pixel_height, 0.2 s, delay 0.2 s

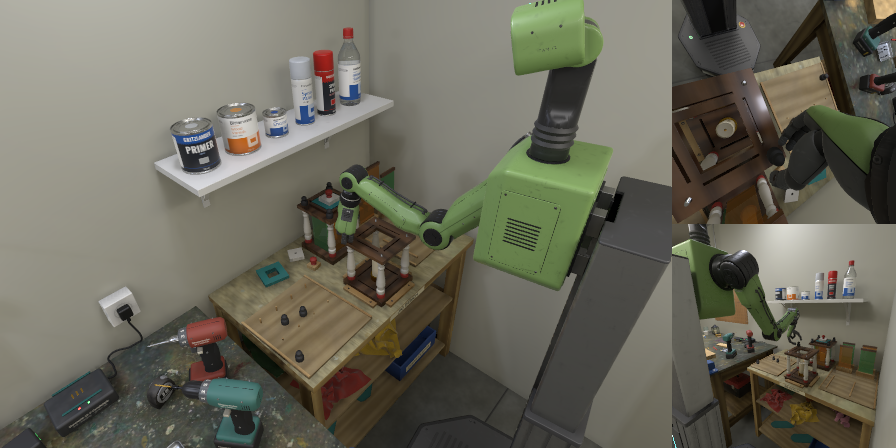R 5 816 1098, -2 78 63, -26 60 -76, 41, tips 15 19 124, 23 75 125, 7 75 126, -10 40 66. Base. Camera 1067, -3 58 81, 100 5 0

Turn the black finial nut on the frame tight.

R350230243500430485501t500500500m500500500r500500500 B500500500
